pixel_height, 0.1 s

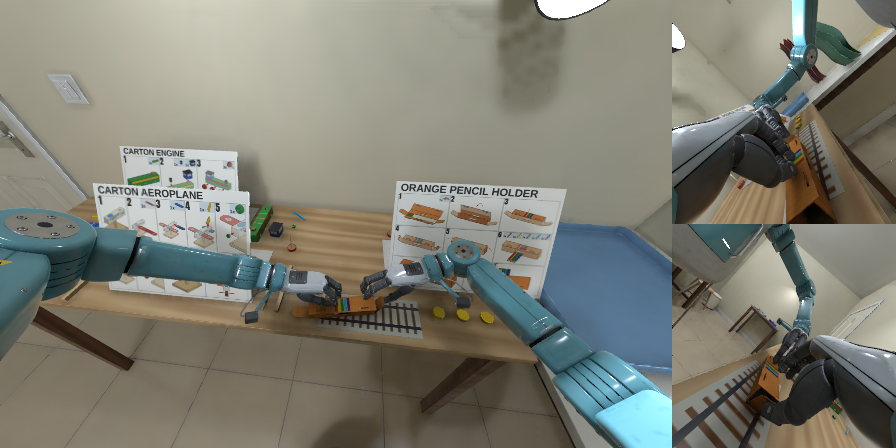R 104 514 307, -53 85 -4, -85 -53 -7, 50, tips 15 15 124, 21 79 126, 4 80 126. L -12 515 293, 50 87 3, -87 50 -3, 3, tips 15 -38 124, 21 -55 125, 4 -56 125. Base. Head 3 41. Camera 569, 0 66 75, 100 0 0

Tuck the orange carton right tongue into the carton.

R373294063500500500501t500500500i500500500 L330301052500500500505t500504502i500500500m500500500 B500500500
